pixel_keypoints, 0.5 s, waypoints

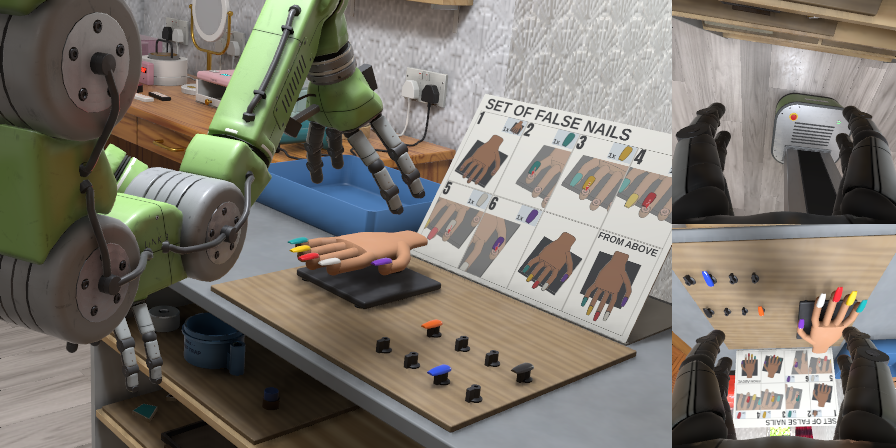R 35 -54 1124, 26 80 54, -64 -28 72, 126, tips 19 -74 147, 18 74 147, -18 74 147, -18 -74 147. L -306 184 1245, -7 96 29, 72 25 -65, 126, tips 18 74 147, 18 -74 147, -18 -74 147, -18 74 147. Base. Camera 1246, 7 -95 -29

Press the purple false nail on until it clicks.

done
